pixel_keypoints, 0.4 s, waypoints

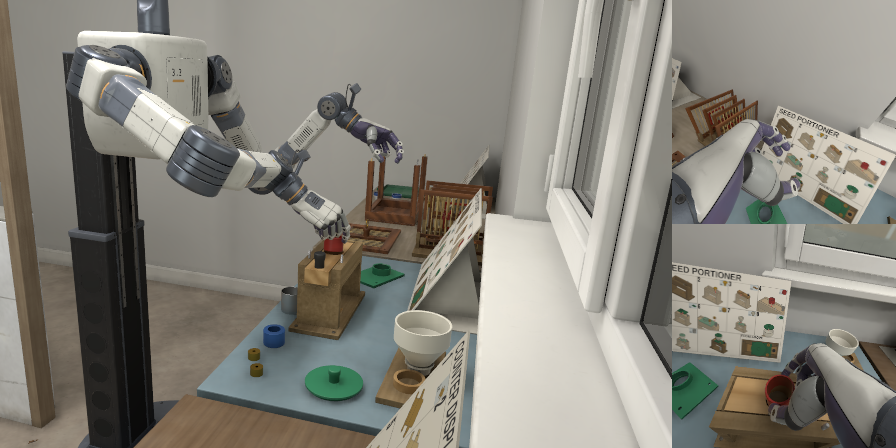R -5 31 1301, 22 75 62, 86 15 -48, 27, tips 15 17 124, 15 74 125, 7 45 63, -10 42 56, -22 42 51. L 147 -184 1489, 31 86 -39, -87 10 -48, 42, tips 15 -18 124, 24 -75 125, 6 -75 125, -10 -40 66, -21 -39 60. Base. Camera 585, 5 -96 -28

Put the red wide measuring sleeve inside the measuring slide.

R485466497492519498503522504t501515497i502485497m500499500r500499501l500500500 L537348499542400498562399501t500501500i500499500m500500500r500500499l500499499 B500500500
